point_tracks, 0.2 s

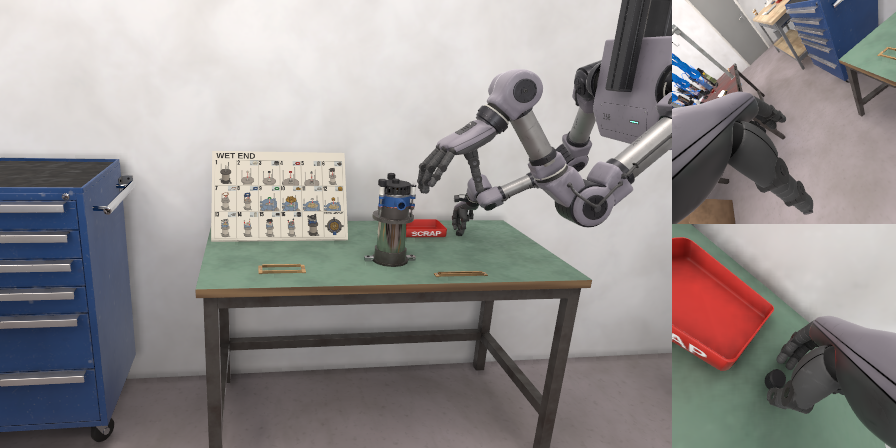R 488 18 2084, -3 95 30, -16 -30 94, 36, tips 15 21 125, 23 72 125, 5 72 125, -11 40 66, -27 38 59. L 235 -77 1073, -4 95 30, 100 2 7, 96, tips 15 12 123, 26 -105 124, 5 -106 125, -16 -106 122, -40 -102 103. Base. Camera 653, 4 -95 -30
0: (461.8, 198.1, 2.048)
1: (461.3, 229.7, 2.058)
2: (456.0, 225.3, 2.110)
3: (0.015, 0.021, 0.125)
4: (0.023, 0.072, 0.125)
5: (0.005, 0.072, 0.125)
6: (-0.011, 0.040, 0.066)
7: (-0.027, 0.038, 0.059)
10: (457.0, 125.5, 1.037)
11: (478.3, 185.7, 1.077)
12: (422.3, 184.3, 1.069)
13: (0.015, 0.012, 0.123)
14: (0.026, -0.105, 0.124)
15: (0.005, -0.106, 0.125)
16: (-0.016, -0.106, 0.122)
17: (-0.040, -0.102, 0.103)
base: (0.000, 0.000, 0.000)

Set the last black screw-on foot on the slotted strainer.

0: (461.5, 200.7, 2.051)
1: (460.8, 232.3, 2.061)
2: (455.5, 227.8, 2.113)
3: (0.015, 0.022, 0.125)
4: (0.022, 0.072, 0.125)
10: (457.0, 125.5, 1.037)
11: (478.3, 185.7, 1.078)
12: (422.3, 184.3, 1.069)
